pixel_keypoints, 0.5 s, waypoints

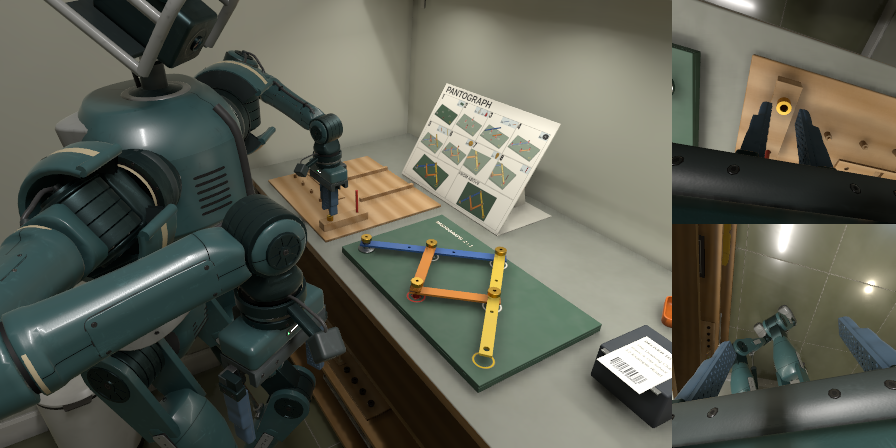R -60 188 554, 2 85 52, -58 44 -69, 110. L -16 -42 1249, 3 86 52, -51 -43 74, 27. Base. Camera 676, -3 -86 -52

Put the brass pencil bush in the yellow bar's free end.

R437626500 L491422510 B500500500
